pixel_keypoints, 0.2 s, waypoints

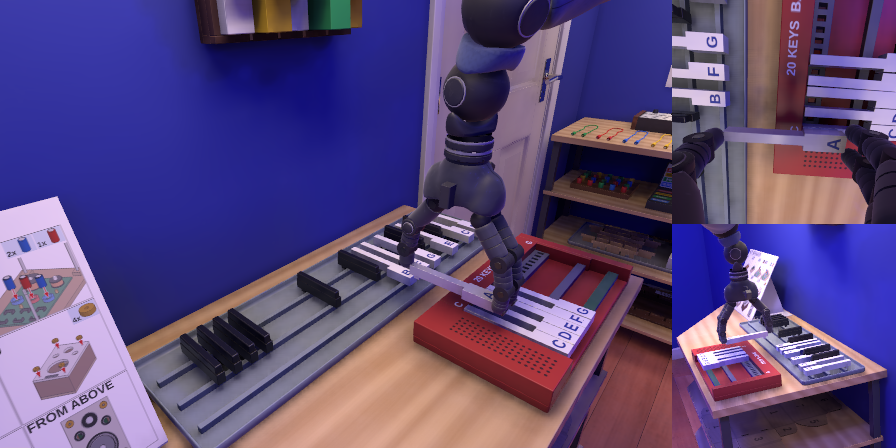R 172 74 644, 1 90 43, 73 29 -62, 139, tips 0 -81 177, 15 81 178, -15 81 178. Base. Camera 438, -3 -90 -43

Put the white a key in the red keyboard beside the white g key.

R660456512607544504697595519t500510502i500492502m500492502 B500500500
